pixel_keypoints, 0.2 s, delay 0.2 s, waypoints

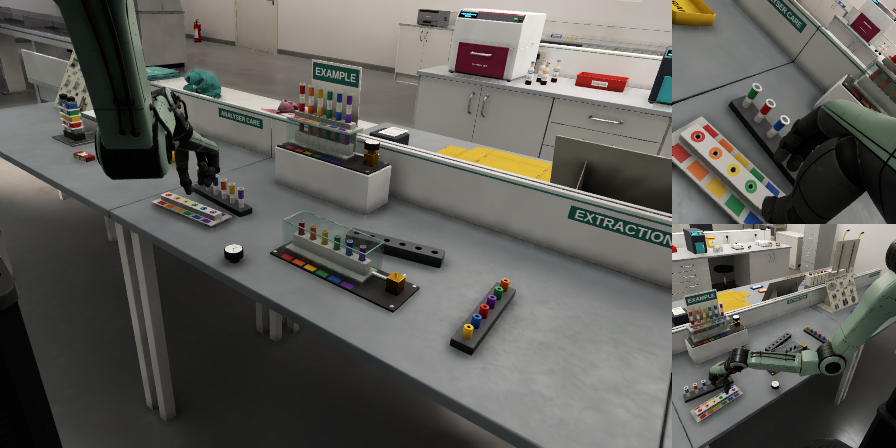R -369 -107 1253, -5 89 45, 39 -40 83, 43, tips 19 25 149, 31 87 150, 8 87 150, -13 49 80. Base. Camera 587, 5 -89 -45

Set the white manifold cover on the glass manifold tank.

R349386523345454527361445518t500500500i500499500m501500500r500500500 B501500500
